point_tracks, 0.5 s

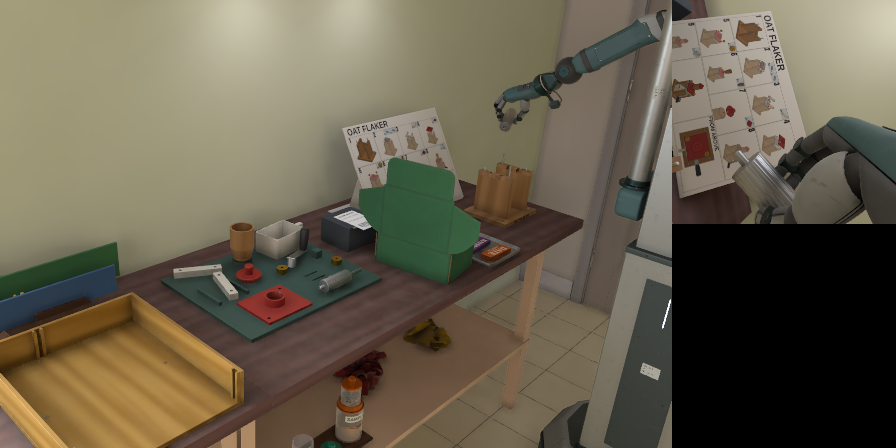R 530 -325 2058, -7 63 77, -94 -30 16, 28, tips 16 26 124, 22 69 126, 4 68 125. Base. Camera 1613, 5 -92 -40
0: (518.9, 86.2, 1.966)
1: (515.4, 119.3, 2.054)
2: (500.1, 115.0, 2.062)
3: (0.016, 0.026, 0.124)
4: (0.022, 0.069, 0.126)
5: (0.004, 0.068, 0.125)
base: (0.000, 0.000, 0.000)

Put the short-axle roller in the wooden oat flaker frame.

0: (518.4, 115.2, 2.017)
1: (508.4, 149.4, 2.092)
2: (499.3, 144.3, 2.102)
3: (0.018, 0.049, 0.117)
4: (0.021, 0.052, 0.121)
5: (0.005, 0.061, 0.122)
base: (0.000, 0.000, 0.001)
